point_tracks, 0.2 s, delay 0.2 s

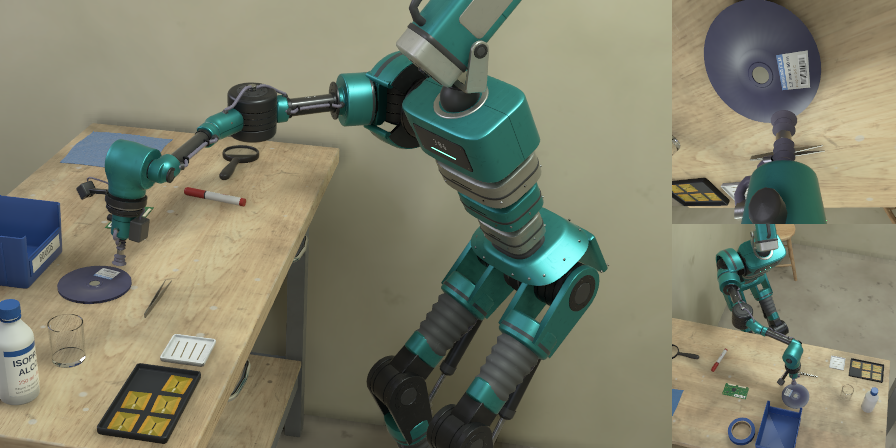R -374 68 1672, -18 92 34, 30 -28 91, 40. Camera 852, 4 -90 -44
0: (125.3, 197.4, 1.631)
1: (109.3, 267.9, 1.645)
2: (126.8, 256.7, 1.699)

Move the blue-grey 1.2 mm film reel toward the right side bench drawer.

0: (124.6, 209.3, 1.639)
1: (114.6, 275.4, 1.671)
2: (120.4, 271.6, 1.689)
